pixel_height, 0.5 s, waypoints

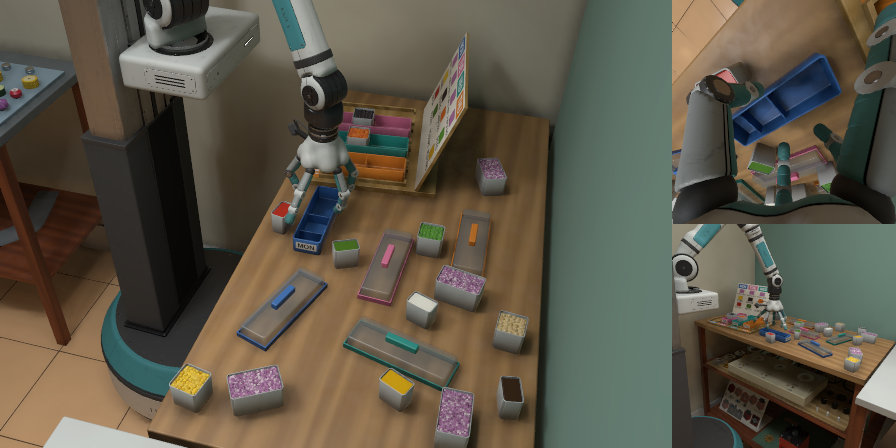R -12 883 1161, -1 100 -1, 97 0 -25, 83, tips 0 -49 146, 113 -37 129, 29 40 147, -29 40 147, -113 -36 129. Base. Camera 954, 1 64 77, 100 -2 0

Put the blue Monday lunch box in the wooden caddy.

R322210031500500499501t500500500i500500500m500500500r500500500l500500500 B500500500
